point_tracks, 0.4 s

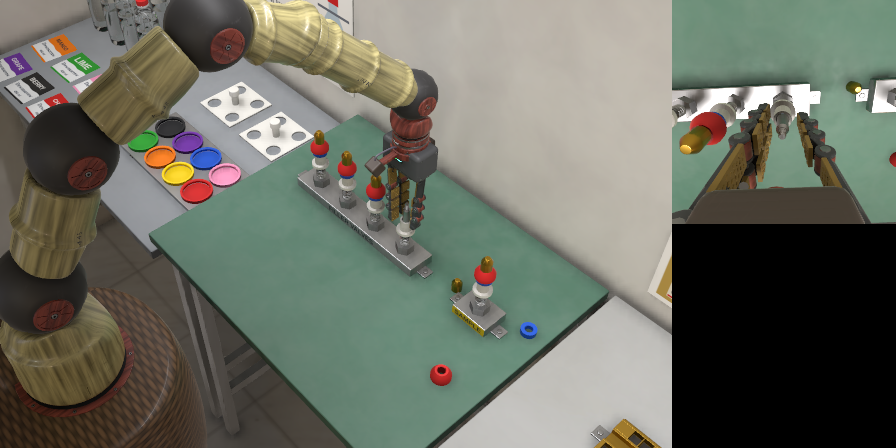R 133 -20 1501, 3 69 73, 64 54 -54, 32. Base. Camera 1203, -3 -69 -73
0: (408.3, 165.0, 1.414)
1: (396.6, 205.0, 1.515)
2: (415.6, 219.7, 1.488)
base: (0.000, 0.000, 0.000)

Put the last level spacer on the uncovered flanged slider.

0: (425.9, 147.2, 1.352)
1: (410.2, 187.7, 1.458)
2: (435.4, 207.8, 1.421)
